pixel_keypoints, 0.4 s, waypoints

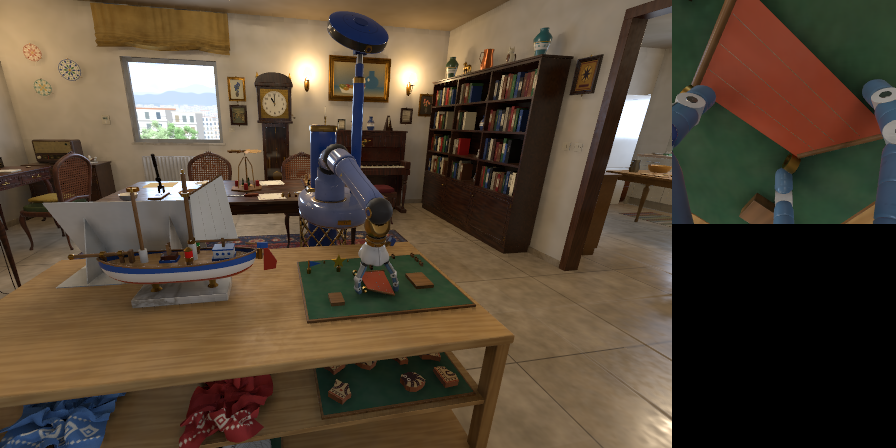R 108 184 981, -4 88 48, 26 48 -84, 119, tips 0 -71 147, 69 40 147, -45 26 147. Base. Camera 507, 2 -95 -31

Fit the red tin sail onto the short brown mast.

R537538500526566496540605504t500499500i500501499m506497500 B500500500
